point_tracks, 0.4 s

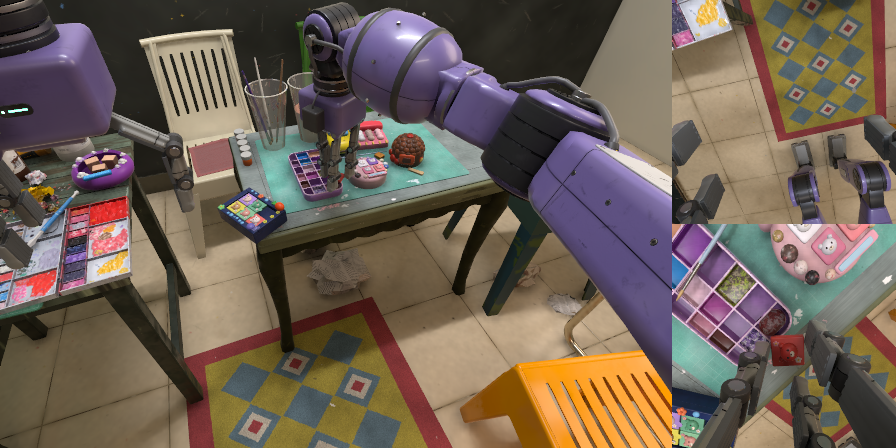R -5 -105 697, 0 71 70, 78 44 -45, 26. L -218 -2 348, 0 71 70, 94 -23 24, 128. Camera 494, 0 -71 -70
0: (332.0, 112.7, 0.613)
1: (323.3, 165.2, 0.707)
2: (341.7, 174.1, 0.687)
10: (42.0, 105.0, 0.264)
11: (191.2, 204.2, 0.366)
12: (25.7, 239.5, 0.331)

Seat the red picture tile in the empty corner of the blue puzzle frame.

0: (315.0, 114.6, 0.599)
1: (307.4, 170.2, 0.689)
2: (327.9, 175.2, 0.677)
10: (41.8, 105.0, 0.264)
11: (191.2, 204.2, 0.366)
12: (25.6, 239.6, 0.331)
